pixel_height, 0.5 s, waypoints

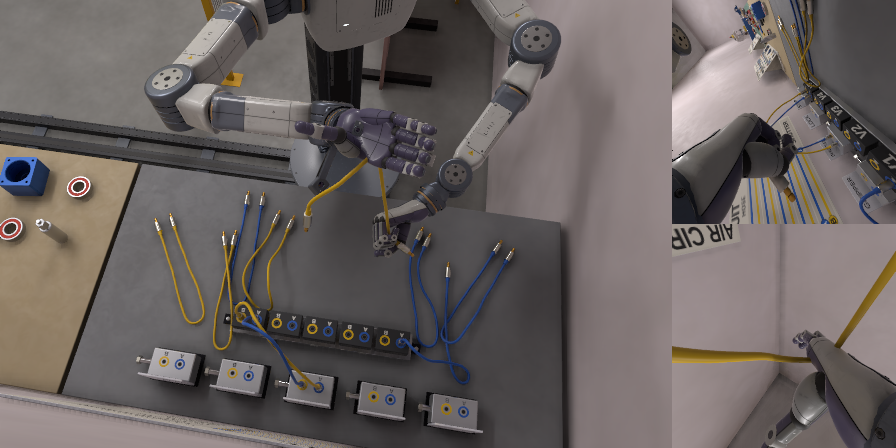R 20 535 327, -28 -84 -45, 91 -9 -41, 96, tips 15 -35 107, 21 129 108, 4 129 109, -12 130 105, -30 123 86. L 90 986 326, -21 28 -94, 97 -2 -22, 0, tips 35 -65 103, 21 -42 64, 3 -40 62, -10 -38 58, -22 -38 54. Base. Camera 1184, -1 92 38, 100 1 0

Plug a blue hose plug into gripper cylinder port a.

R348132678503500495500t500500500l500501498 L383263179495501501500t499499499i499500499m505500505l500500500
